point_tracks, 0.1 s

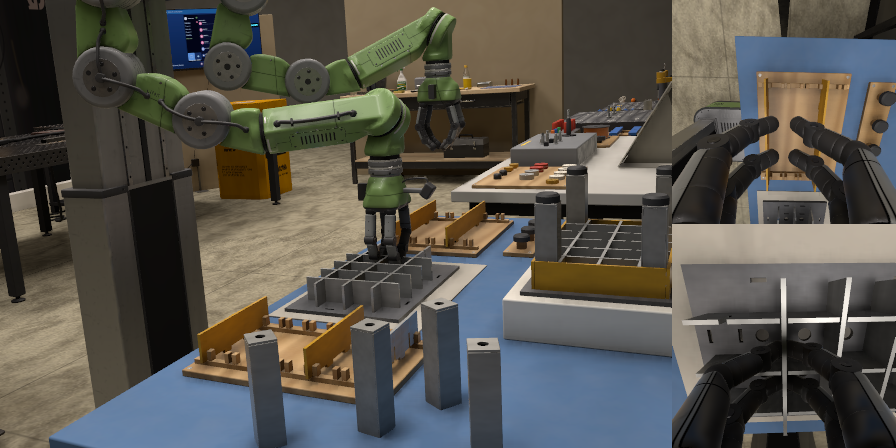R 96 60 1305, 6 98 19, -44 19 -88, 0, tips 19 -6 145, 18 7 146, -18 6 146, -18 -6 145. L 238 -183 1658, 7 97 21, 89 4 -46, 10, tips 19 13 147, 18 -13 146, -18 -12 146, -18 13 147. Base. Camera 385, -7 -97 -21
0: (385.4, 190.2, 1.283)
1: (390.7, 255.3, 1.314)
2: (386.4, 257.9, 1.297)
3: (0.019, -0.006, 0.145)
4: (0.018, 0.007, 0.146)
5: (-0.018, 0.006, 0.146)
6: (-0.018, -0.006, 0.145)
10: (437.6, 88.9, 1.633)
11: (446.0, 142.4, 1.651)
12: (433.5, 142.6, 1.665)
13: (0.019, 0.013, 0.147)
14: (0.018, -0.013, 0.146)
15: (-0.018, -0.012, 0.146)
16: (-0.018, 0.013, 0.147)
base: (0.000, 0.000, 0.000)

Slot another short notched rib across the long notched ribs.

0: (385.5, 189.5, 1.282)
1: (390.6, 254.6, 1.314)
2: (386.4, 257.2, 1.296)
3: (0.019, -0.007, 0.145)
4: (0.018, 0.006, 0.146)
5: (-0.018, 0.005, 0.146)
6: (-0.018, -0.005, 0.145)
10: (437.7, 89.0, 1.632)
11: (446.2, 142.4, 1.651)
12: (433.6, 142.6, 1.665)
13: (0.019, 0.012, 0.146)
14: (0.018, -0.013, 0.147)
16: (-0.018, 0.012, 0.147)
